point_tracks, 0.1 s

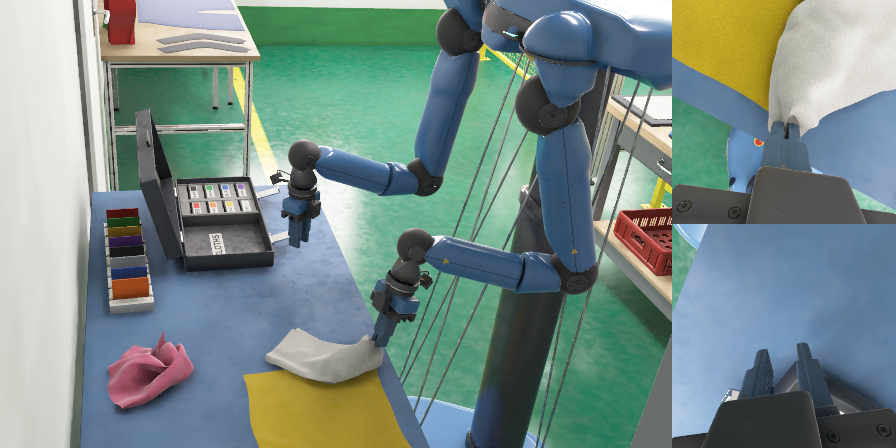R -90 37 1927, -8 86 50, -53 39 -76, 26. L 93 243 1667, -30 89 35, -54 -46 70, 2. Base. Camera 1102, 8 -86 -50
0: (300.8, 194.5, 1.867)
1: (303.1, 234.3, 1.944)
2: (292.5, 241.9, 1.910)
10: (397.8, 289.7, 1.625)
11: (376.1, 335.7, 1.675)
12: (382.3, 341.7, 1.659)
base: (0.000, 0.000, 0.000)

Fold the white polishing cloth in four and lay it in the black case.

0: (300.8, 194.6, 1.867)
1: (303.1, 234.3, 1.944)
2: (292.4, 241.9, 1.910)
10: (398.6, 290.8, 1.626)
11: (376.7, 336.6, 1.677)
12: (383.4, 343.0, 1.660)
